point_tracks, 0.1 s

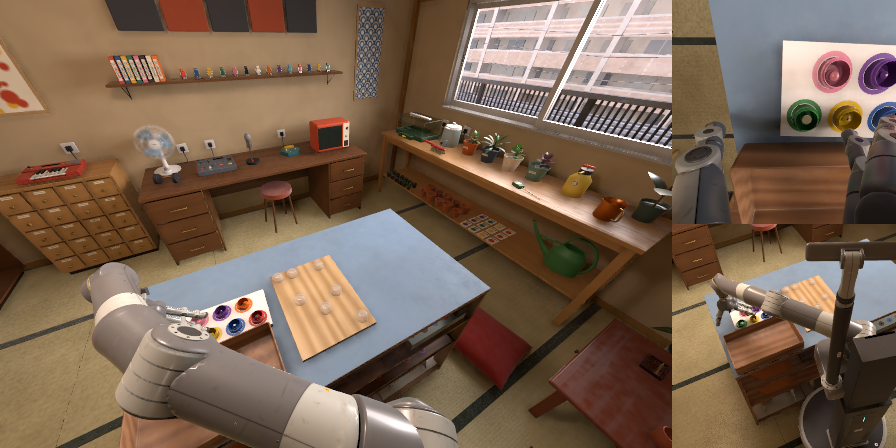R -546 366 760, 2 79 61, 91 -27 32, 152, tips 0 -92 176, 30 122 159, 0 91 178, -30 125 157. Base. Camera 853, 0 -79 -61
0: (143.1, 317.9, 0.686)
1: (130.2, 350.5, 0.732)
2: (192.3, 327.7, 0.787)
3: (0.000, -0.092, 0.176)
4: (0.030, 0.122, 0.159)
5: (0.000, 0.091, 0.178)
6: (-0.030, 0.125, 0.157)
base: (0.000, 0.000, 0.000)

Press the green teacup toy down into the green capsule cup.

0: (140.6, 318.9, 0.683)
1: (125.4, 351.6, 0.726)
2: (189.0, 329.5, 0.785)
4: (0.030, 0.125, 0.157)
